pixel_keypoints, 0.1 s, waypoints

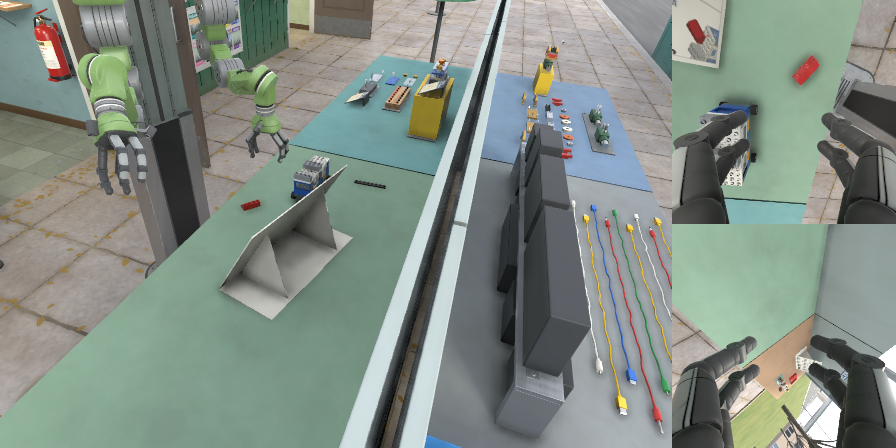R -447 -88 878, 25 96 -13, 72 -27 -64, 59, tips 19 -38 147, 18 38 147, -18 37 146, -18 -38 146. L -234 -240 1431, -4 79 62, -96 -20 19, 83, tips 19 49 146, 18 -50 147, -18 -50 147, -18 50 147. Base. Camera 880, 5 -79 -61

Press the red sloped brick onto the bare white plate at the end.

R279357499283445498296427502t500500500i500500500m500500500r500500500 L418362502406410489434409513t500500500m500500500r500500500 B500500500
